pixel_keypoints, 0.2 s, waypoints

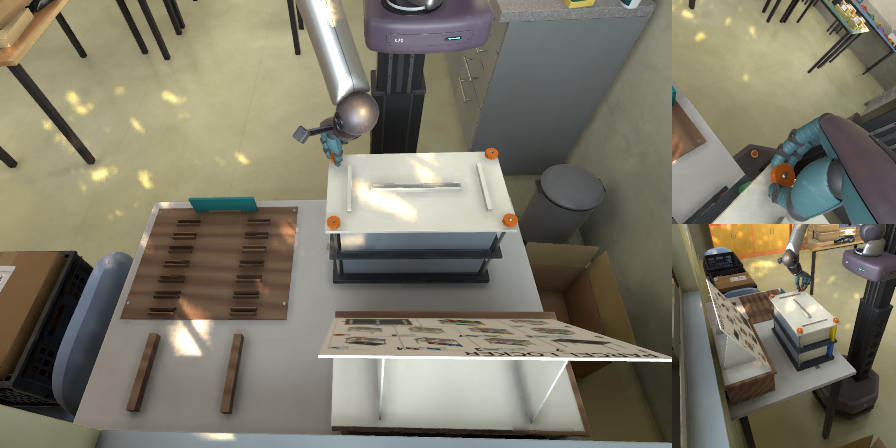R -5 -159 925, 5 58 82, -34 -76 56, 18, tips 13 30 124, 23 59 125, 6 66 125, -10 42 56, -22 42 51. Base. Camera 917, -6 -57 -82

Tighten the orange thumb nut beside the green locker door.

R495338500500402505497394495t513535484i497486494m499477488r500500500l501499500 B500500500
